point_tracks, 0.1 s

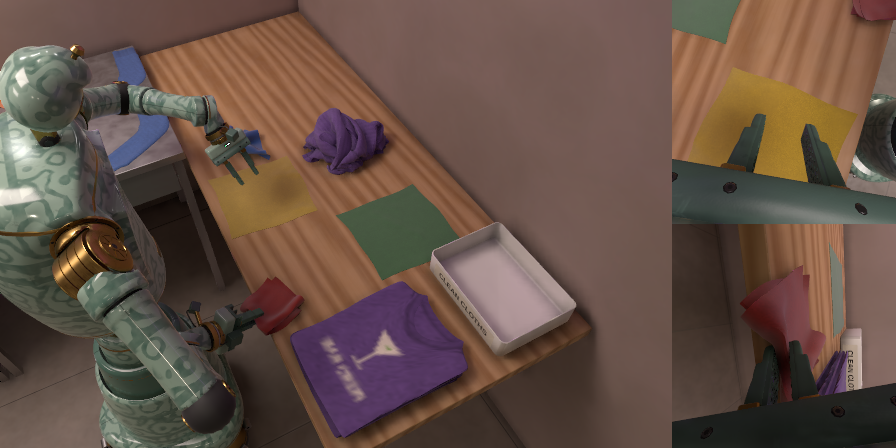R -197 230 1346, 68 -21 70, 27 -82 -51, 13. L -244 -134 1486, 48 76 43, -79 59 -17, 38. Base. Camera 1984, -3 -64 -77
0: (215.9, 332.3, 1.261)
1: (254.8, 320.1, 1.354)
2: (257.4, 310.6, 1.337)
10: (221.6, 138.3, 1.434)
11: (237.8, 180.7, 1.481)
12: (255.1, 168.4, 1.491)
base: (0.000, 0.000, 0.000)

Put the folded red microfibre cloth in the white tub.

0: (216.7, 328.2, 1.254)
1: (256.2, 314.3, 1.343)
2: (257.9, 308.4, 1.333)
10: (221.6, 138.3, 1.434)
11: (237.9, 180.6, 1.481)
12: (255.1, 168.4, 1.491)
